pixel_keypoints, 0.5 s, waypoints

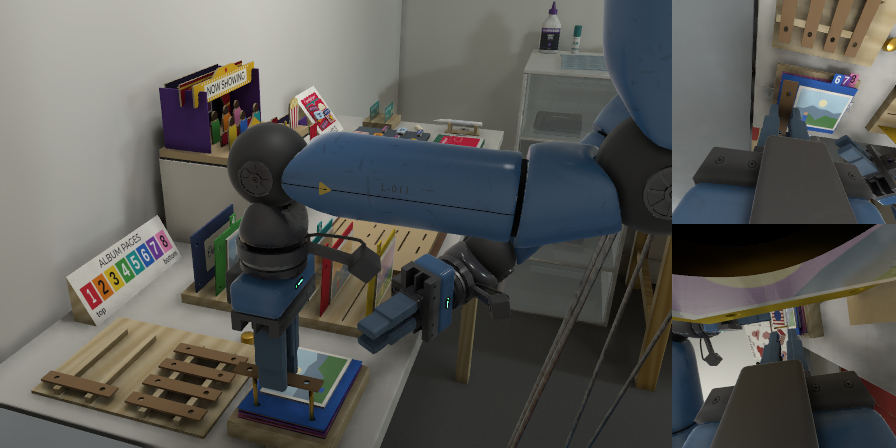R 43 131 793, -74 39 -54, 4 84 55, 13. L -59 150 685, 0 91 42, 33 -39 86, 17. Base. Camera 509, 0 -91 -42

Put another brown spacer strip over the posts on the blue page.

R601596500 L444585507451726496444743517 B500500500
